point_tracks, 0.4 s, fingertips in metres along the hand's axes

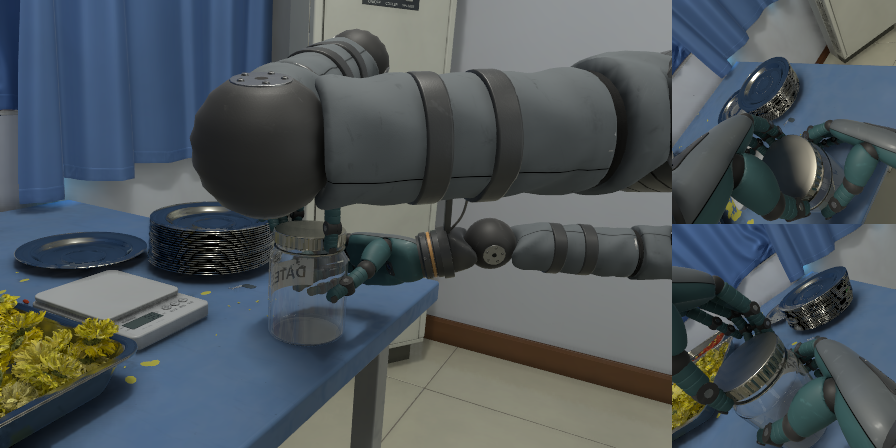R -26 69 717, -80 43 -42, -55 -24 80, 87, tips 16 -3 125, 21 99 125, 4 99 126, -12 98 122, -28 96 106. L -31 8 698, -5 97 26, 51 25 -82, 79, tips 16 0 125, 21 -94 125, 4 -94 125, -13 -88 122, -28 -91 109. Camera 316, 5 -97 -25
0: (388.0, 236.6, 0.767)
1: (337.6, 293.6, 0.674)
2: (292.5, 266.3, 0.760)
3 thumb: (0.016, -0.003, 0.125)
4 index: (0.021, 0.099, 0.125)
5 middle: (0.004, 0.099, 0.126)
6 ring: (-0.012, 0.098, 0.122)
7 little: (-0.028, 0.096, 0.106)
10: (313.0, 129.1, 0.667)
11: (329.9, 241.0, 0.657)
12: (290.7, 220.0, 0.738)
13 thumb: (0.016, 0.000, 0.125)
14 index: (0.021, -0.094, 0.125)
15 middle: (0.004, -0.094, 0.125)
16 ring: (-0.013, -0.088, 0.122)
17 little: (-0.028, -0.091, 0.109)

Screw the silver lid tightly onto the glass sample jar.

0: (388.0, 236.8, 0.767)
1: (334.4, 291.8, 0.680)
2: (295.3, 267.9, 0.754)
3 thumb: (0.014, 0.036, 0.123)
4 index: (0.020, 0.075, 0.127)
5 middle: (0.004, 0.089, 0.125)
6 ring: (-0.013, 0.092, 0.123)
10: (312.6, 130.3, 0.667)
11: (301.8, 240.6, 0.657)
12: (315.5, 222.5, 0.738)
13 thumb: (0.015, -0.035, 0.122)
14 index: (0.020, -0.073, 0.125)
15 middle: (0.005, -0.084, 0.124)
16 ring: (-0.012, -0.087, 0.122)
